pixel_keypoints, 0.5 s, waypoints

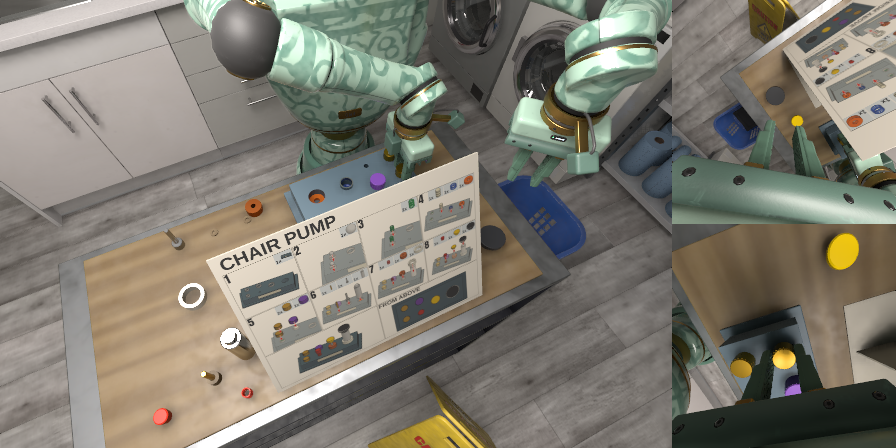R 145 -121 802, 3 49 87, 34 82 -47, 27. L 293 -77 574, 2 49 87, -93 -30 19, 24. Base. Camera 729, -3 -48 -87

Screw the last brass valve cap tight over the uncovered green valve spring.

R573357499571407494560423504 L727340500 B500500500
